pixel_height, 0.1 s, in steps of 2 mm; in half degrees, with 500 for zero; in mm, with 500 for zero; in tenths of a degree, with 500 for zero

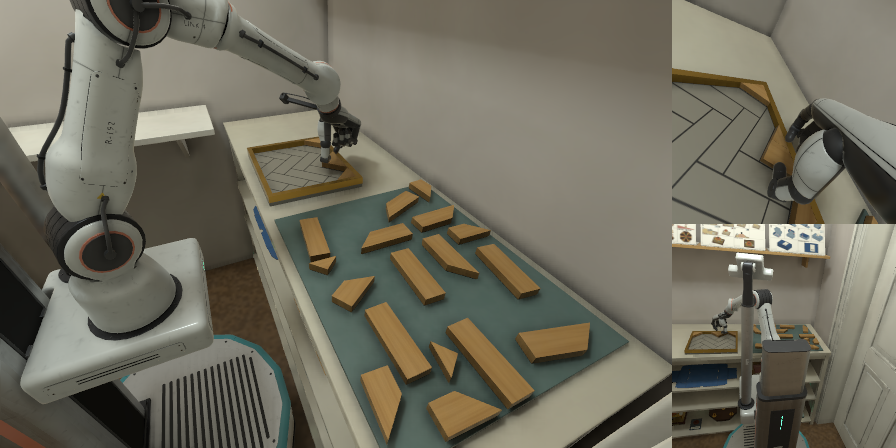R -11 444 929, -2 100 0, 39 1 92, 28, tips 24 33 155, 23 100 156, 9 63 92, -14 60 81, -33 59 73. Base. Camera 1326, 0 61 79, 100 0 0

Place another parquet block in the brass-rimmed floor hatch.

R335155446500497500499t500500500i500499500m500500509r499498507l502496505 B500500500
